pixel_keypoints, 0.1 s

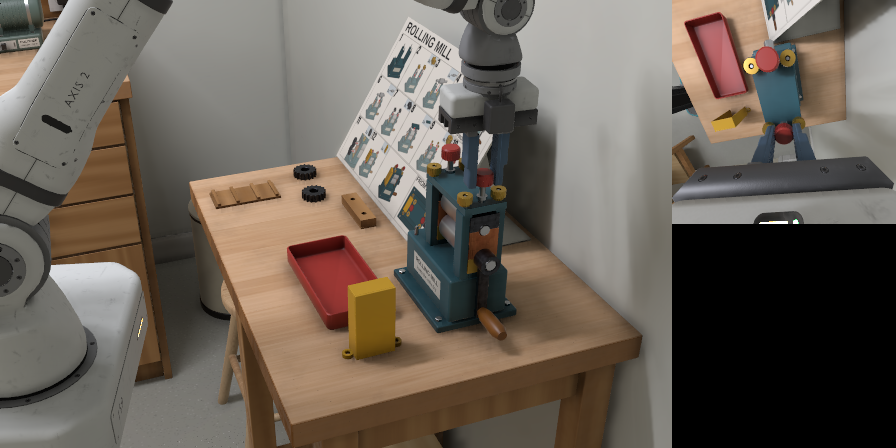R 188 -62 1062, 3 87 50, 98 -13 18, 24. Base. Camera 1551, -3 -87 -49

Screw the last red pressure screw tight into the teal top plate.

R651293500637425506653428493 B500500500
